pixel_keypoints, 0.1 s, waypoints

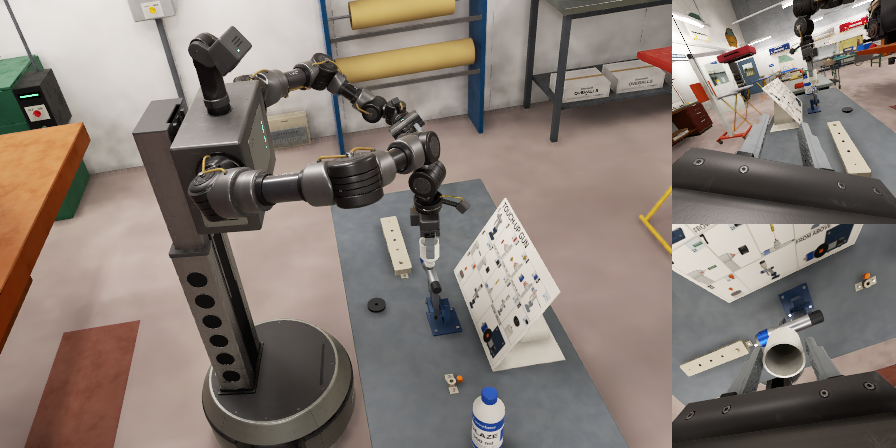R 240 55 1534, 12 79 60, -6 61 -79, 57. L 261 -273 1952, 24 56 -79, -79 59 18, 41. Base. Camera 1967, -12 -79 -61

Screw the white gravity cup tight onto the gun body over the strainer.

R591474500584519499600544501 L567349500571382500586365500 B500500500
